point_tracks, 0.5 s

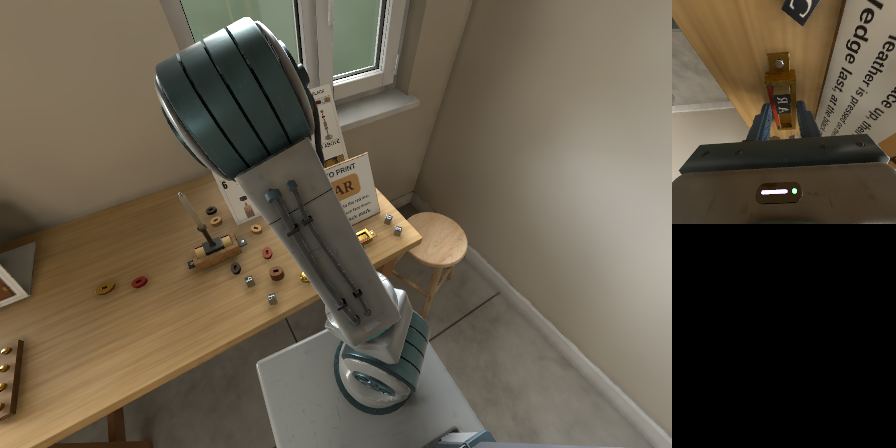R 22 49 758, 37 38 85, -50 -68 53, 33. Camera 667, 0 -61 -79
0: (325.5, 224.3, 0.657)
1: (347.9, 247.7, 0.744)
2: (337.9, 233.8, 0.772)

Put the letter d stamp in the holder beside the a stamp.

0: (325.5, 220.0, 0.644)
1: (347.8, 244.6, 0.732)
2: (338.2, 230.1, 0.760)
